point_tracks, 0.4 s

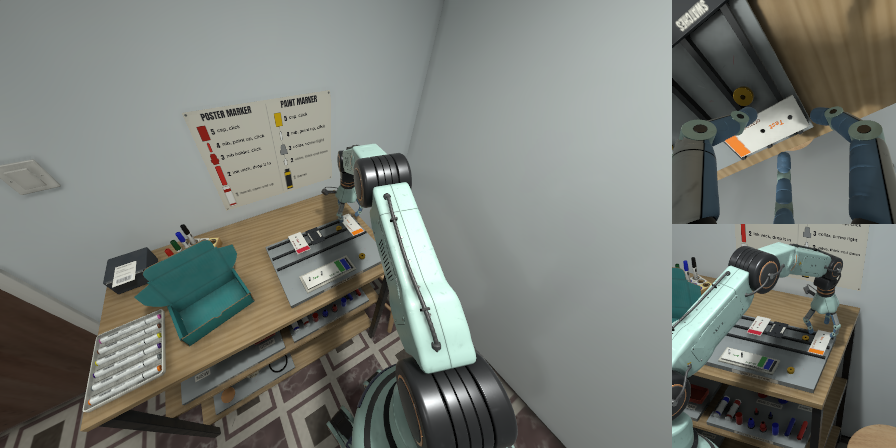R 46 -46 963, 0 70 72, 50 -62 60, 69, tips 0 -43 147, 36 21 147, -37 21 147. Base. Camera 713, 0 -71 -70
0: (346.7, 189.9, 0.877)
1: (340.6, 218.7, 0.936)
2: (350.3, 206.5, 0.989)
3: (0.000, -0.043, 0.147)
4: (0.036, 0.021, 0.147)
5: (-0.037, 0.021, 0.147)
base: (0.000, 0.000, 0.000)

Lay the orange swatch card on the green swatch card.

0: (346.9, 191.4, 0.885)
1: (340.7, 219.7, 0.945)
2: (350.6, 207.5, 0.998)
3: (0.000, -0.042, 0.147)
4: (0.037, 0.022, 0.147)
